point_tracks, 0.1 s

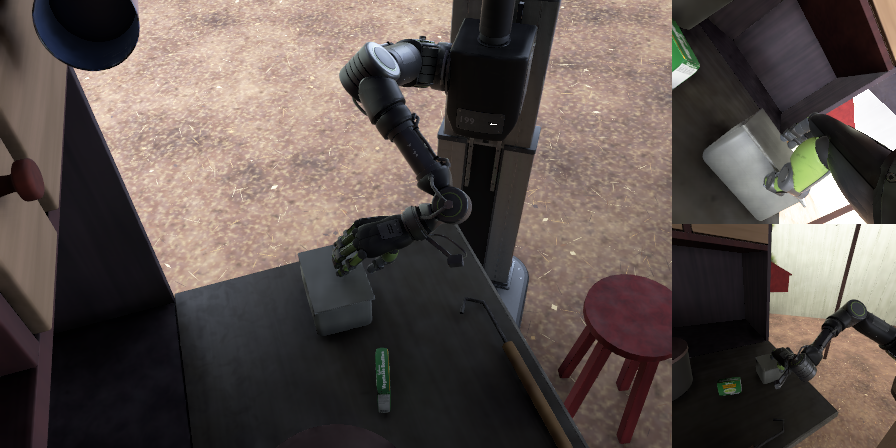R 39 82 1148, -42 57 71, -87 -4 -49, 54, tips 17 15 113, 25 85 113, 6 85 114, -11 86 111, -28 84 97. Camera 1877, -7 -69 -72
0: (386.3, 230.7, 1.063)
1: (372.3, 266.4, 1.166)
2: (338.9, 266.4, 1.130)
3: (0.017, 0.015, 0.113)
4: (0.025, 0.085, 0.113)
5: (0.006, 0.085, 0.114)
6: (-0.011, 0.086, 0.111)
7: (-0.028, 0.084, 0.097)

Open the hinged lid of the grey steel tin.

0: (380.9, 235.8, 1.069)
1: (367.5, 270.9, 1.172)
2: (333.9, 271.0, 1.136)
4: (0.025, 0.085, 0.114)
7: (-0.028, 0.086, 0.097)
